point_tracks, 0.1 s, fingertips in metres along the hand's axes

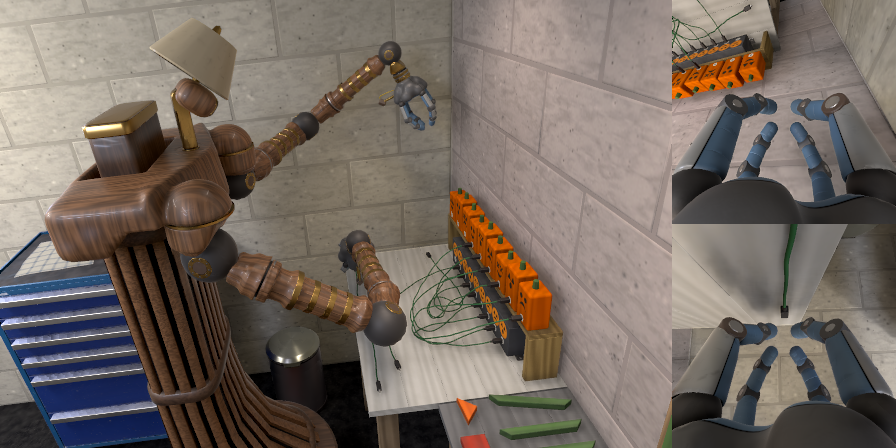R 73 128 1808, 1 24 97, -77 -62 16, 34, tips 0 -27 179, 27 0 179, 0 27 179, -27 0 179. L 337 -380 1780, 51 80 31, -47 -4 88, 34, tips 0 27 179, 27 0 178, 0 -27 179, -27 0 179. Base. Camera 986, -10 -89 -44
0: (355.3, 250.9, 1.692)
1: (359.7, 261.3, 1.804)
2: (348.7, 252.3, 1.813)
3 thumb: (0.000, -0.027, 0.179)
4 index: (0.027, 0.000, 0.179)
5 middle: (0.000, 0.027, 0.179)
6 ring: (-0.027, 0.000, 0.179)
10: (410.2, 92.8, 1.743)
11: (420.5, 122.2, 1.804)
12: (429.8, 120.1, 1.756)
13 thumb: (0.000, 0.027, 0.179)
14 index: (0.027, 0.000, 0.178)
15 middle: (0.000, -0.027, 0.179)
16 ring: (-0.027, 0.000, 0.179)
base: (0.000, 0.000, 0.000)

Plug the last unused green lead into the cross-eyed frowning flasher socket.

0: (355.6, 254.0, 1.704)
1: (359.8, 264.2, 1.816)
2: (348.8, 255.3, 1.824)
3 thumb: (0.000, -0.027, 0.178)
4 index: (0.027, 0.000, 0.178)
6 ring: (-0.026, 0.000, 0.178)
10: (410.2, 92.8, 1.743)
11: (420.5, 122.3, 1.804)
12: (429.7, 120.1, 1.756)
13 thumb: (0.000, 0.026, 0.178)
14 index: (0.027, 0.000, 0.179)
